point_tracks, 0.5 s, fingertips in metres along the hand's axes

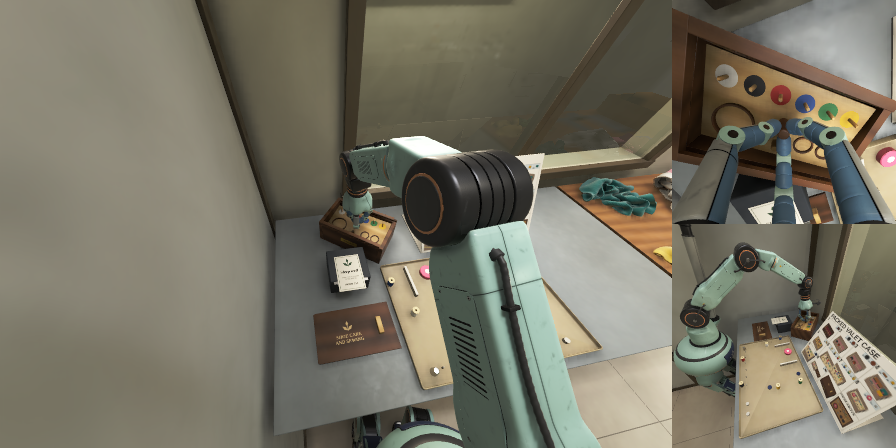R 75 -9 775, 8 59 81, 78 47 -42, 8, tips 0 -12 146, 10 5 146, -10 6 146. Base. Camera 665, 0 -66 -75
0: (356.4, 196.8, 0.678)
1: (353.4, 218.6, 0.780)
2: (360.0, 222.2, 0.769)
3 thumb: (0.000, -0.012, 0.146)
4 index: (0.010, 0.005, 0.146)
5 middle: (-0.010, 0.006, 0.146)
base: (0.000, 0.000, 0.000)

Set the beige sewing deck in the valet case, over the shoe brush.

0: (360.2, 197.2, 0.699)
1: (354.7, 221.2, 0.794)
2: (359.3, 223.9, 0.785)
3 thumb: (0.000, 0.004, 0.137)
4 index: (-0.009, -0.008, 0.132)
5 middle: (0.009, -0.007, 0.132)
